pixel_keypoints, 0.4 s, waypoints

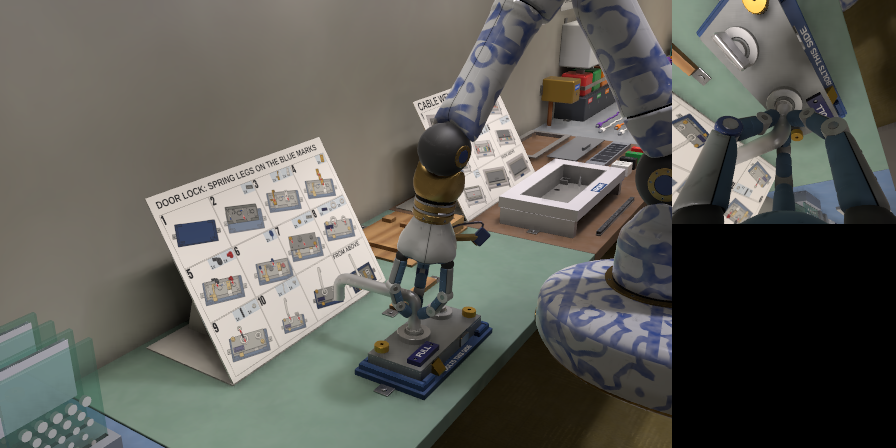R 122 127 1103, -12 92 37, -17 35 -92, 11, tips 0 -14 146, 10 6 145, -12 7 147. Base. Camera 1426, -2 -93 -36

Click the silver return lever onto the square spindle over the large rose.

R591527503579623507578642499t499526483i473484478m533481472 B500500500
